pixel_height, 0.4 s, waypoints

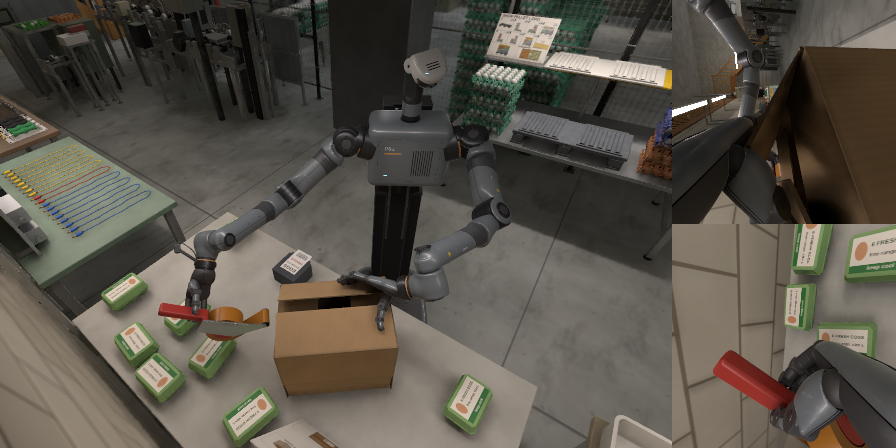R -439 853 553, 24 -2 -97, -44 89 -13, 16, tips 15 30 123, 25 61 124, 6 63 125, -14 65 121. L 37 843 556, -68 62 -39, 55 8 -83, 96, tips 15 37 106, 32 -133 104, 6 -131 108, -21 -131 104. Base. Camera 1154, -2 68 73, 100 4 0

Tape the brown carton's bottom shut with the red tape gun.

R194321276513512480485t506527490i499487496m500492497r500495498 L359313278500500499500t503501500i499505504m500500500r500500500 B500500500
